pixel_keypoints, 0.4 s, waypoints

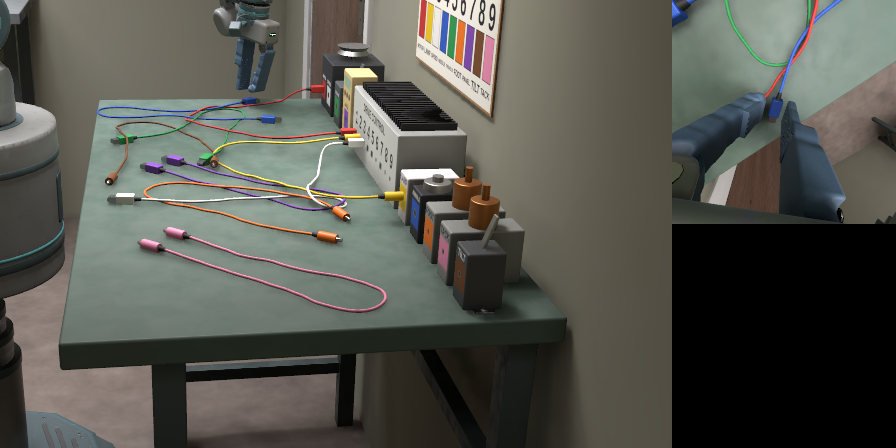R -194 -298 2059, -16 90 40, -75 -38 55, 25. Base. Camera 520, 4 -93 -36

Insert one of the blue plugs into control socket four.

R415232506415317505400308505 B500500500
